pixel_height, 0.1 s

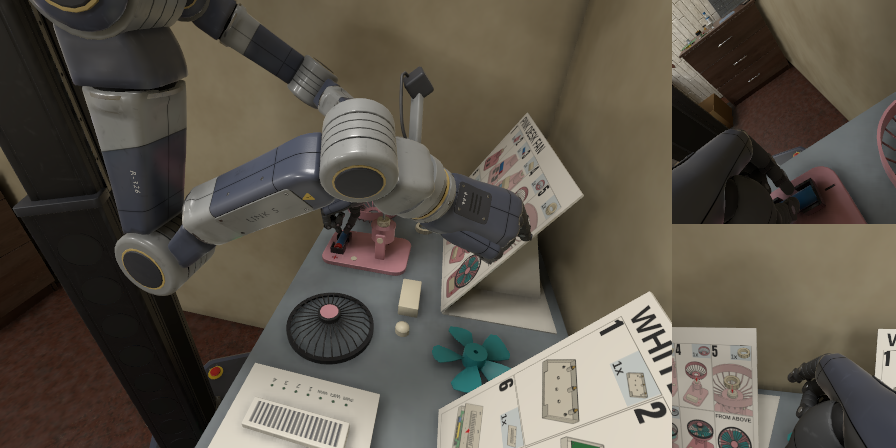R 178 252 382, 25 74 62, 92 0 -38, 72, tips 15 -12 123, 15 106 124, 6 44 75, -10 40 66, -21 39 60. L 0 439 672, 3 99 10, 95 0 -30, 0, tips 15 -37 123, 16 -55 125, 6 -44 72, -10 -40 64, -21 -39 58. Base. Camera 490, -2 54 84, 100 3 0

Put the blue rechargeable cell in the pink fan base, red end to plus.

R475225238500500500499t500500500i500500500m500500500r500500500l500500501 L342226052500500500504t500502501i499494500m500500502r500500502l500500500 B500500500
